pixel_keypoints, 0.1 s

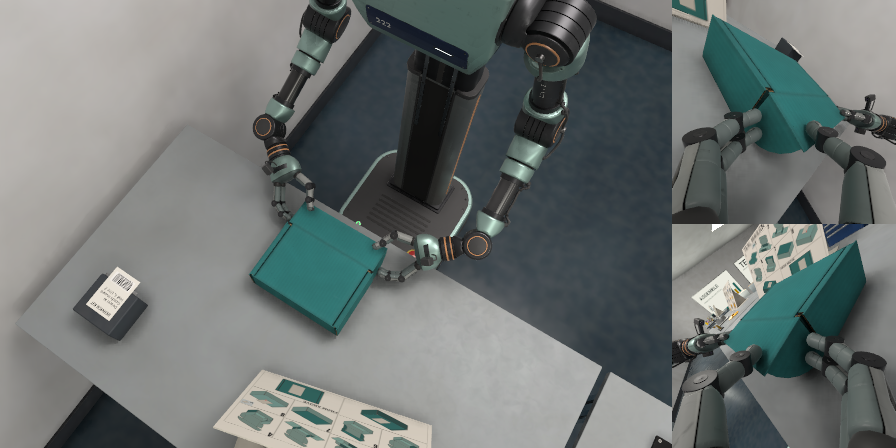R -94 -35 1456, 35 93 -15, -80 38 46, 48, tips 0 -33 145, 12 33 146, -12 32 147. L 112 86 1400, -96 16 22, -21 -96 -19, 49, tips 0 33 145, 12 -32 146, -12 -33 147. Base. Camera 1390, -3 -38 -92

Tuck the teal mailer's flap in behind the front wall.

R448417503474471501452488504t500500500i500501500m500499500 L592540503541534503545569502i500499500m500501500 B500500500
